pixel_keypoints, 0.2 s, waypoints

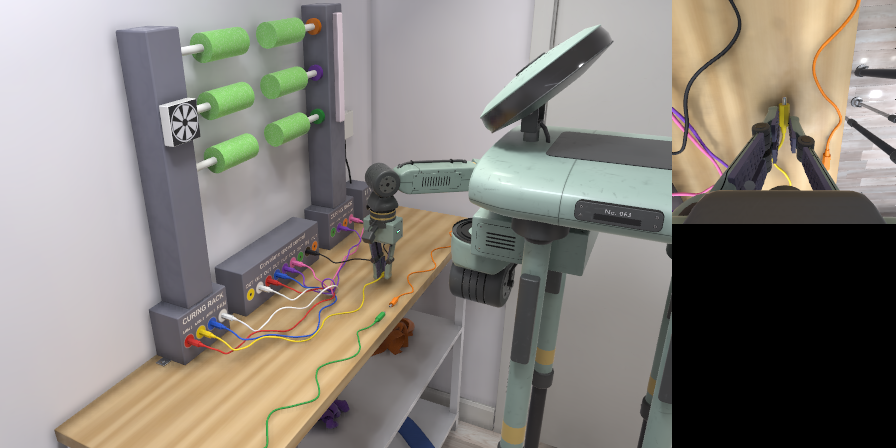R 121 118 1510, 5 91 42, 83 20 -52, 11. Base. Camera 753, -3 -92 -40

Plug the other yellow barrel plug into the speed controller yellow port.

R543482485540546484547548488 B500499500
